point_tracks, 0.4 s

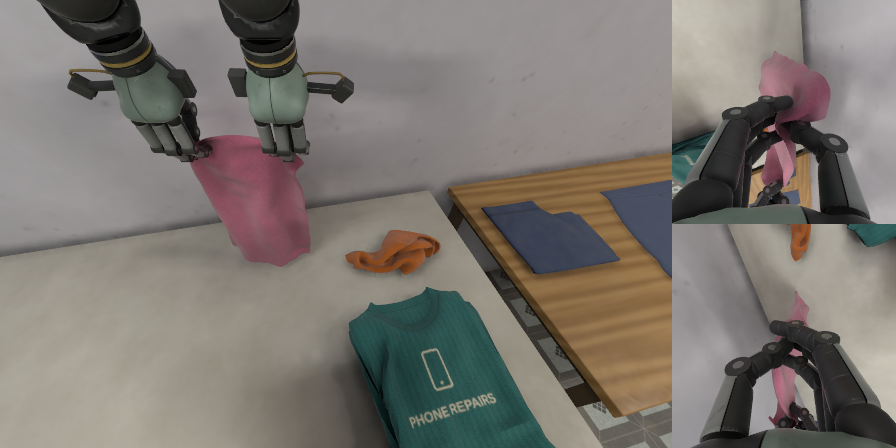R -74 -129 452, 0 41 91, -5 91 -41, 0, tips 0 2 140, 23 -6 141, 0 12 148, -23 0 144. L -238 -132 455, 1 41 91, 3 -91 41, 1, tips 0 5 142, 23 0 143, 0 -14 147, -23 -3 144. Base. Head 0 48. Camera 665, 0 -67 -74
0: (275.9, 80.4, 0.343)
1: (290.9, 140.2, 0.456)
2: (289.5, 149.8, 0.448)
3: (0.000, 0.002, 0.140)
4: (0.023, -0.006, 0.141)
5: (0.000, 0.012, 0.148)
6: (-0.023, 0.000, 0.144)
10: (145.8, 79.8, 0.346)
11: (193.3, 138.9, 0.459)
12: (190.3, 148.7, 0.451)
13: (0.000, 0.005, 0.142)
14: (0.023, 0.000, 0.143)
15: (0.000, -0.014, 0.147)
16: (-0.023, -0.003, 0.144)
base: (0.000, 0.000, 0.000)
head: (-0.002, 0.837)

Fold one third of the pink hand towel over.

0: (271.5, 56.0, 0.319)
1: (287.9, 124.2, 0.433)
2: (287.0, 134.2, 0.425)
3: (0.000, 0.015, 0.132)
5: (0.000, -0.007, 0.140)
6: (-0.023, -0.006, 0.141)
10: (125.0, 56.7, 0.318)
11: (180.7, 124.4, 0.432)
12: (177.9, 134.5, 0.425)
13: (0.000, -0.013, 0.132)
14: (0.023, 0.004, 0.141)
15: (0.000, 0.004, 0.140)
16: (-0.023, 0.003, 0.141)
